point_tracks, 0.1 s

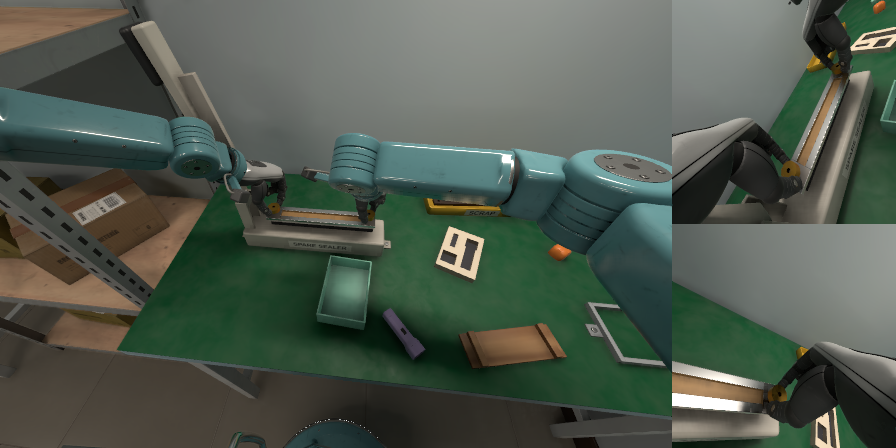R 73 -24 563, 0 66 75, 57 -62 54, 11, tips 15 29 124, 15 64 126, 7 45 63. L -141 -41 578, 0 66 75, -57 62 -54, 11, tips 16 -29 124, 15 -64 125, 7 -45 63. Base. Camera 516, 0 -66 -75
0: (374.4, 167.6, 0.473)
1: (364.6, 216.5, 0.554)
2: (371.6, 208.2, 0.571)
3: (0.015, 0.029, 0.124)
4: (0.015, 0.064, 0.126)
5: (0.007, 0.045, 0.063)
10: (261.0, 160.1, 0.488)
11: (267.8, 209.0, 0.569)
12: (277.3, 201.1, 0.586)
13: (0.016, -0.029, 0.124)
14: (0.015, -0.064, 0.125)
15: (0.007, -0.045, 0.063)
base: (0.000, 0.000, 0.000)

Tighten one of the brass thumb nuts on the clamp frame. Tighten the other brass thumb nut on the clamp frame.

0: (374.2, 167.1, 0.472)
1: (364.6, 216.4, 0.553)
2: (371.2, 207.7, 0.571)
3: (0.015, 0.028, 0.124)
4: (0.015, 0.066, 0.125)
10: (261.0, 159.8, 0.488)
11: (267.9, 208.9, 0.569)
12: (277.3, 200.6, 0.586)
13: (0.016, -0.028, 0.124)
14: (0.015, -0.066, 0.125)
